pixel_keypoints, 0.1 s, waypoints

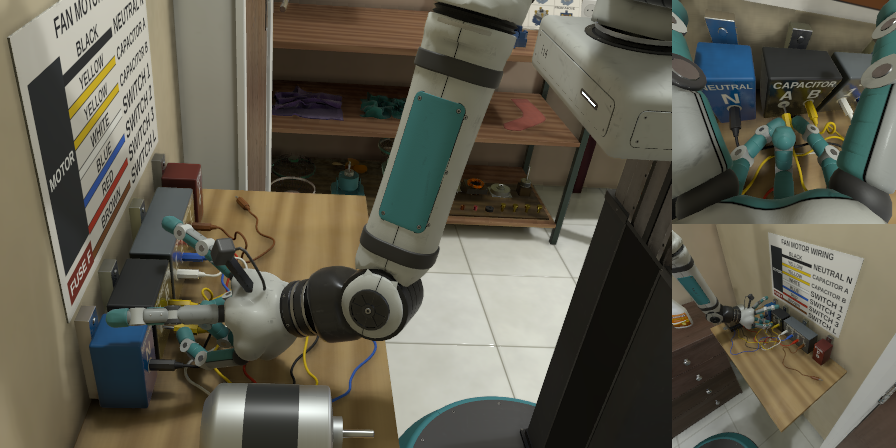R -177 117 740, -89 18 42, 45 18 87, 91, tips 0 -119 127, 112 -36 129, 8 18 149, 12 -17 93, -10 3 142. Base. Camera 556, 7 -84 -53

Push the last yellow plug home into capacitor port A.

R435631500318646502377651497t500500500i500500500m497498498r501500501l502500499 B501500500
